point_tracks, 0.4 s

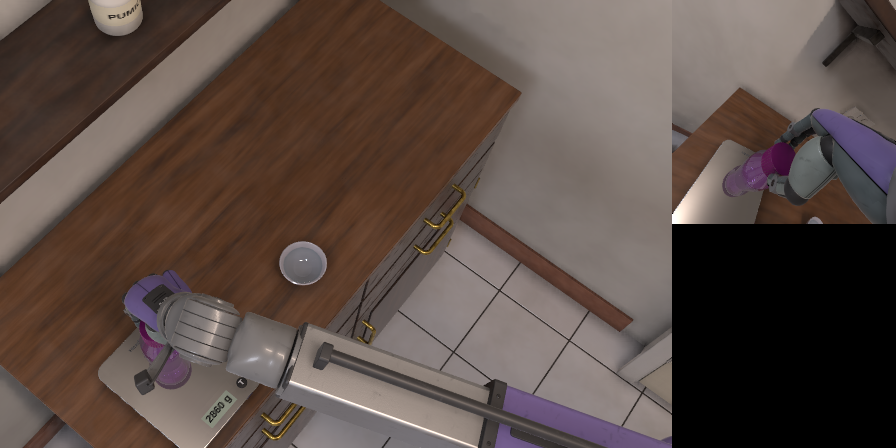R -252 143 1136, -8 44 90, -69 -67 26, 36, tips 13 18 121, 26 69 123, 7 70 123, -8 29 64, -17 31 57. Camera 1335, 7 -44 -90
0: (142.7, 294.8, 1.029)
1: (166.4, 340.1, 1.129)
2: (141.0, 311.8, 1.144)
3: (0.013, 0.018, 0.121)
4: (0.026, 0.069, 0.123)
5: (0.007, 0.070, 0.123)
6: (-0.008, 0.029, 0.064)
7: (-0.017, 0.031, 0.057)

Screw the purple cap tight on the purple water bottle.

0: (144.3, 300.5, 1.042)
1: (160.8, 343.2, 1.142)
2: (150.9, 317.8, 1.157)
3: (0.019, 0.059, 0.106)
4: (0.021, 0.046, 0.117)
5: (0.005, 0.048, 0.114)
6: (-0.008, 0.029, 0.063)
7: (-0.016, 0.031, 0.057)
